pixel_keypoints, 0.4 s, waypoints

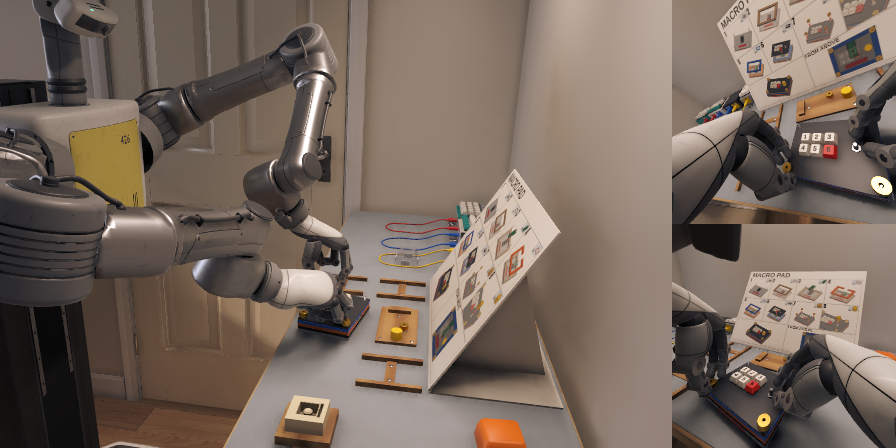R -14 156 956, 24 61 76, 97 -18 -16, 6, tips 17 40 134, 26 61 135, 7 62 135, -11 44 71. L -19 120 1068, -3 95 30, -95 7 -31, 20, tips 16 -32 134, 26 -69 135, 7 -69 135, -11 -44 71. Base. Camera 481, 2 -95 -30

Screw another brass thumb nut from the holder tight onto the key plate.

R473588505478645507504639503t497482503i500500500m499505503r500500500 L493505500484594497498589503t500501500i500502500m500502500r500500500 B500500500
